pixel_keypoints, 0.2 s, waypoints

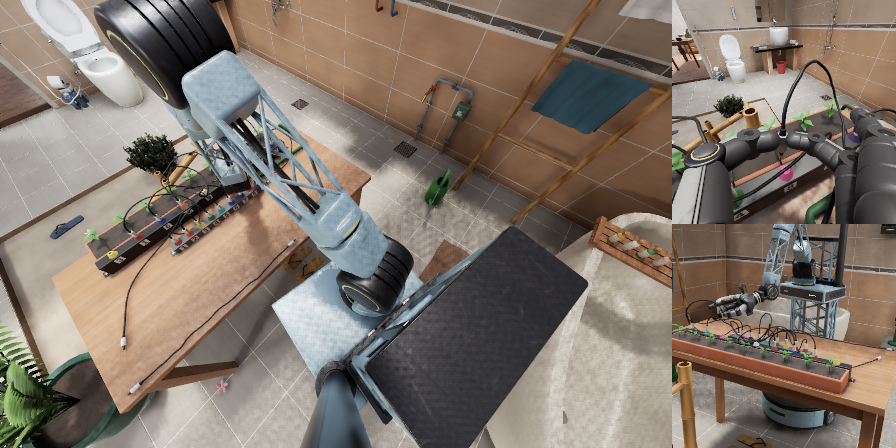R -436 -312 929, -39 -61 69, 92 -29 26, 5, tips 0 -17 158, 30 95 177, 0 12 161, -30 95 176. Base. Camera 830, 0 -49 -87

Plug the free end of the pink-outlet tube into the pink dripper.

R401416549398399548401397544t500524482i500500499m500463470r500500500 B500500500
